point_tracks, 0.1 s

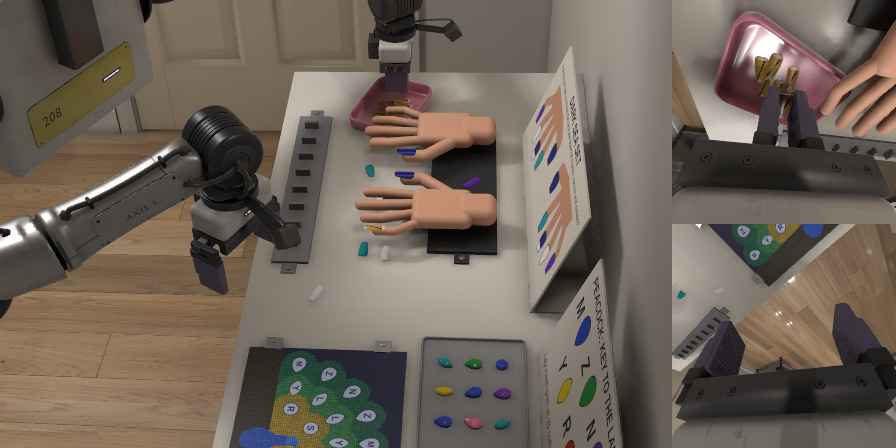R -119 39 1393, 6 74 67, -58 57 -58, 94. L 109 -254 1999, 6 74 67, -10 67 -73, 13. Base. Camera 1232, -6 -74 -67
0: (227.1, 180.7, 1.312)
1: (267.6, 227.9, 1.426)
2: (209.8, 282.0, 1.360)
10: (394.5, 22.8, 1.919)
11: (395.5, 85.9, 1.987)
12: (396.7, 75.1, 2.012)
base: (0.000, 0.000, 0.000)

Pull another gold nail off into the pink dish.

0: (227.3, 180.8, 1.312)
1: (267.8, 228.1, 1.425)
2: (209.9, 282.2, 1.359)
10: (395.3, 34.4, 1.939)
11: (396.8, 94.3, 2.012)
12: (397.5, 87.8, 2.027)
